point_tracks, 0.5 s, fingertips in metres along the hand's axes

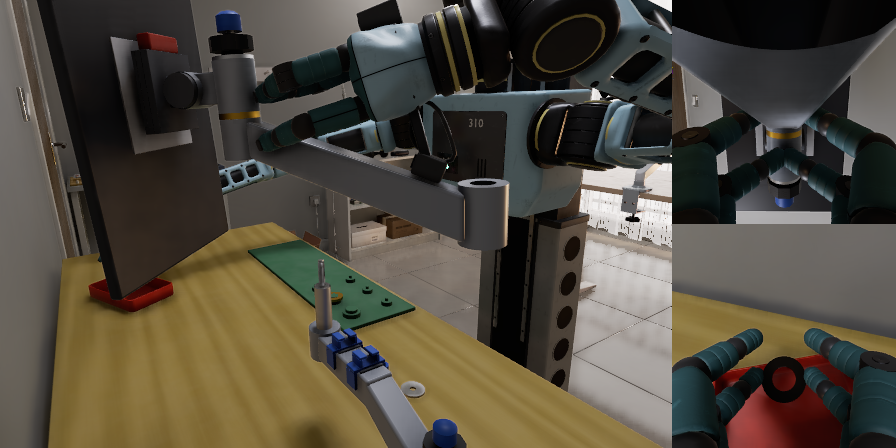R -459 85 928, -57 70 -44, -72 -16 67, 31, tips 19 -24 131, 19 23 131, -19 24 131, -19 -25 131. L -53 -91 376, -92 25 30, -24 26 -94, 25, tips 20 20 129, 19 -21 131, -19 -5 124, -19 5 124. Base. Camera 1180, -4 -96 -27
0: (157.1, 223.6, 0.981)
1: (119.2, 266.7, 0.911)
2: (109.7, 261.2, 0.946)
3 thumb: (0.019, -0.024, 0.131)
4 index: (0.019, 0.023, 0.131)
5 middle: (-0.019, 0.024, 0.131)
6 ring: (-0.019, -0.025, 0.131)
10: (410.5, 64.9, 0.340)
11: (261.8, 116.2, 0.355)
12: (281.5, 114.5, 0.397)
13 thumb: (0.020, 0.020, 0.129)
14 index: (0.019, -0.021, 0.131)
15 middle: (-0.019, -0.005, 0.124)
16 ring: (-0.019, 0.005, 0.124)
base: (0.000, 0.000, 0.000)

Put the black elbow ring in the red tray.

0: (161.4, 240.0, 0.997)
1: (125.5, 283.9, 0.925)
2: (115.1, 278.0, 0.959)
4 index: (0.019, 0.024, 0.131)
5 middle: (-0.019, 0.011, 0.127)
6 ring: (-0.019, -0.012, 0.128)
10: (413.3, 62.1, 0.341)
11: (266.9, 109.3, 0.362)
12: (280.0, 108.7, 0.390)
13 thumb: (0.019, -0.008, 0.115)
14 index: (0.019, 0.021, 0.103)
15 middle: (-0.019, 0.018, 0.108)
16 ring: (-0.019, -0.019, 0.107)
